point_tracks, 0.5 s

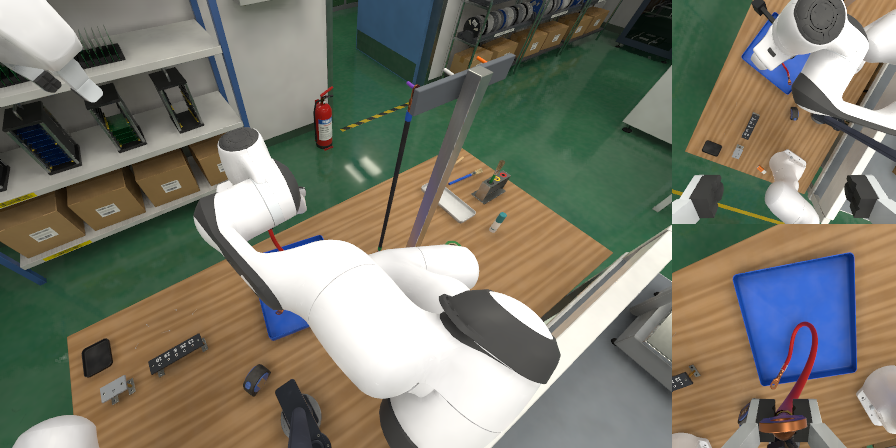R -173 -8 739, -3 49 87, 98 -17 12, 11. L -303 -156 323, 26 45 85, 86 29 -42, 80. Camera 1666, 0 -61 -79
0: (257.2, 192.4, 0.634)
1: (260.9, 220.8, 0.737)
2: (273.1, 218.8, 0.741)
10: (-105.5, -53.4, 0.220)
11: (84.9, 87.4, 0.302)
12: (42.5, 79.1, 0.344)

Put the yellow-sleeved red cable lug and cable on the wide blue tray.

0: (248.3, 205.5, 0.716)
1: (256.0, 237.8, 0.802)
2: (263.0, 235.3, 0.807)
10: (-105.5, -53.2, 0.220)
11: (84.9, 87.5, 0.302)
12: (42.6, 79.2, 0.344)
